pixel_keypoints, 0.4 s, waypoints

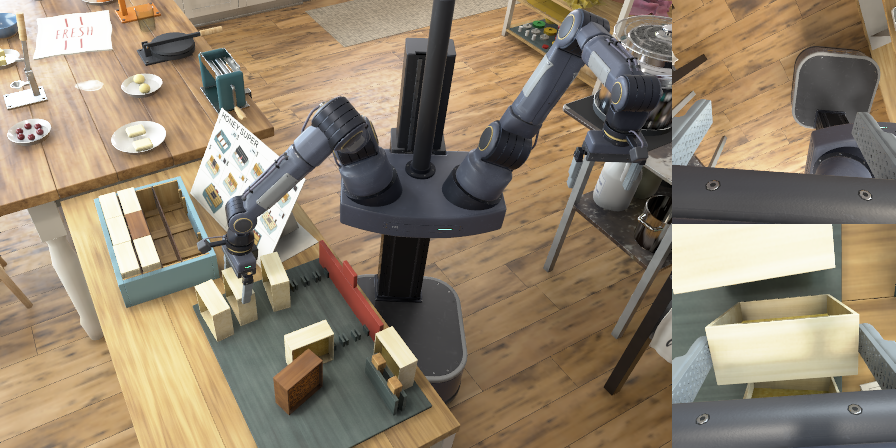R -250 147 1566, -14 75 64, -47 -62 63, 110. L 570 -90 1340, -2 72 70, -100 -4 1, 110. Base. Camera 1314, 2 -72 -70

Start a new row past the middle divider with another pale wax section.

R403534500410610503393563498 L779369500 B500500500
